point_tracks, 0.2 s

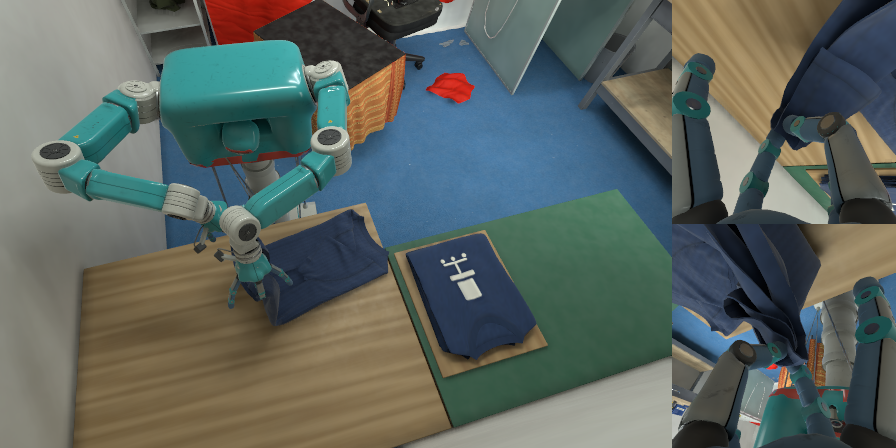R -279 1 1041, 31 24 92, -47 -81 36, 0, tips 0 -5 121, 75 0 122, 0 7 125, -76 0 122. L -187 172 941, 9 79 60, -43 -52 74, 0, tips 0 8 121, 75 0 122, 0 -4 124, -75 0 122. Base. Camera 1132, 0 -50 -86
0: (206.3, 212.1, 0.931)
1: (234.8, 226.5, 1.038)
2: (232.1, 220.6, 1.045)
3: (0.000, -0.005, 0.121)
4: (0.075, 0.000, 0.122)
5: (0.000, 0.007, 0.125)
6: (-0.076, 0.000, 0.122)
10: (249.0, 256.4, 0.868)
11: (258.8, 289.6, 0.948)
12: (261.0, 294.8, 0.933)
13: (0.000, 0.008, 0.121)
14: (0.075, 0.000, 0.122)
15: (0.000, -0.004, 0.124)
16: (-0.075, 0.000, 0.122)
base: (0.000, 0.000, 0.000)

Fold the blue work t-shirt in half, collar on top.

0: (207.8, 210.9, 0.931)
1: (236.1, 225.4, 1.038)
2: (233.4, 219.5, 1.045)
3: (0.000, 0.024, 0.096)
5: (0.000, -0.035, 0.076)
10: (250.9, 255.6, 0.868)
11: (260.6, 288.9, 0.948)
12: (262.8, 294.1, 0.933)
13: (0.000, -0.018, 0.099)
15: (0.000, 0.036, 0.076)
16: (-0.076, 0.000, 0.122)
